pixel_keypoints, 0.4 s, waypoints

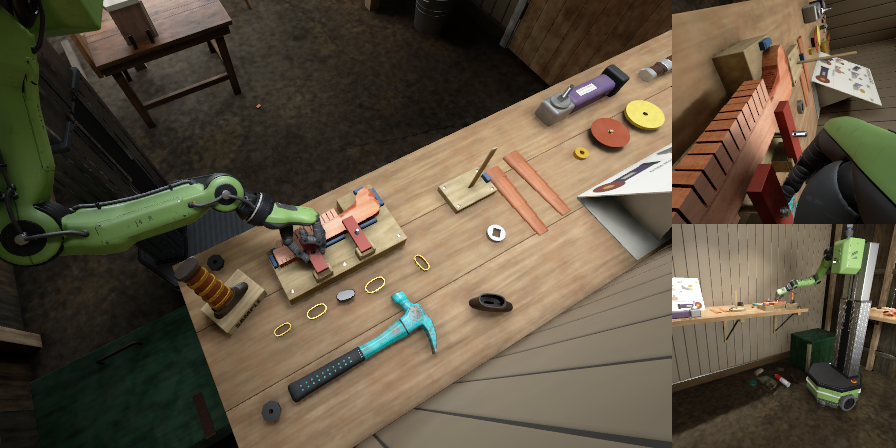R -48 60 760, 34 85 40, 89 -43 16, 11, tips 13 29 123, 15 64 125, 7 45 63, -10 43 56. Base. Camera 1623, -1 -43 -90

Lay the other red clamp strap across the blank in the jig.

R456470513473547516481540513t503515496i502485495m500500500r499499500 B500500500
